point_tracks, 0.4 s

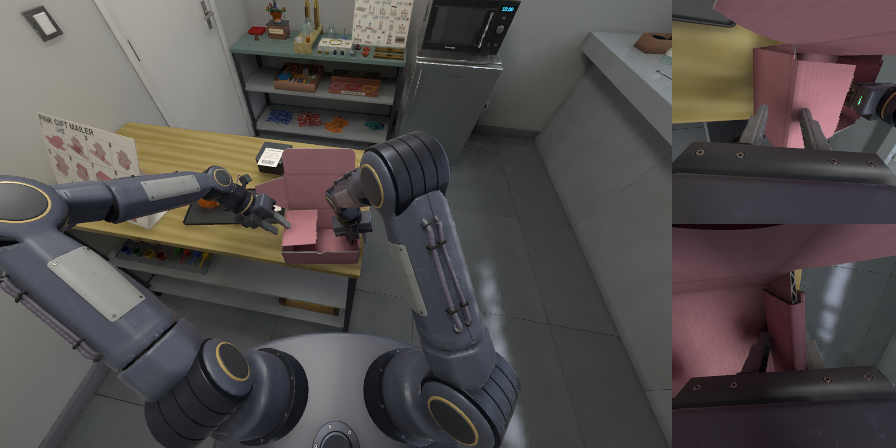R 71 54 809, 25 56 79, 97 -15 -20, 35. L -165 11 742, 56 48 67, 83 -34 -45, 40. Base. Head 0 54. Camera 717, 0 -58 -81
0: (349.7, 218.2, 0.714)
1: (348.7, 240.7, 0.814)
2: (365.6, 238.4, 0.803)
10: (247.1, 205.4, 0.661)
11: (286.9, 223.2, 0.729)
12: (272.2, 229.9, 0.756)
base: (0.000, 0.000, 0.000)
head: (-0.001, 0.949)

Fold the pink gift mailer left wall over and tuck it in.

0: (350.9, 219.4, 0.719)
1: (349.5, 241.8, 0.819)
2: (366.3, 239.6, 0.808)
10: (261.3, 204.6, 0.659)
11: (293.9, 226.2, 0.741)
12: (276.4, 230.6, 0.759)
head: (-0.002, 0.947)
